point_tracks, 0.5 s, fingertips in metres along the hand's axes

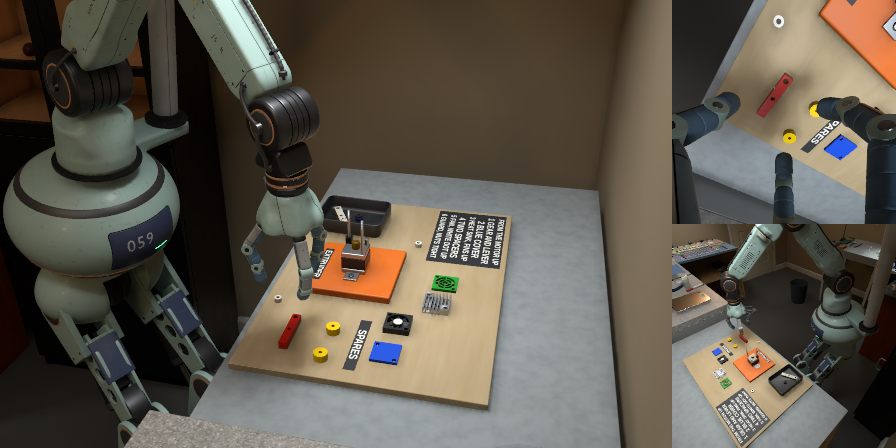R -62 79 1089, 3 87 50, 99 5 -15, 71, tips 0 -50 147, 35 20 147, -34 19 147. Base. Camera 717, -3 -87 -49
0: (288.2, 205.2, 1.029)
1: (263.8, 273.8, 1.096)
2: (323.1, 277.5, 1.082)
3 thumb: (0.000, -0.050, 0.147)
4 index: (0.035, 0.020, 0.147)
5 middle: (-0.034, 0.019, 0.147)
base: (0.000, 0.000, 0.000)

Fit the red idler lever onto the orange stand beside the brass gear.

0: (281.0, 249.9, 1.041)
1: (268.0, 314.5, 1.108)
2: (304.8, 320.2, 1.093)
3 thumb: (0.000, -0.030, 0.147)
4 index: (0.023, 0.013, 0.147)
5 middle: (-0.023, 0.013, 0.147)
